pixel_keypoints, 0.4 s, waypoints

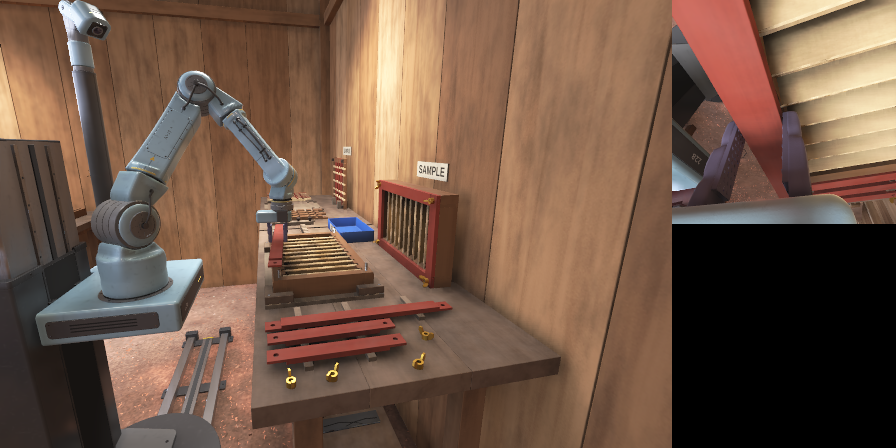R -163 43 994, 0 97 23, 99 -4 13, 34. Base. Camera 391, 0 -97 -23

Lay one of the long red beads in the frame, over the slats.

R443463516441519517448519514 B500501500
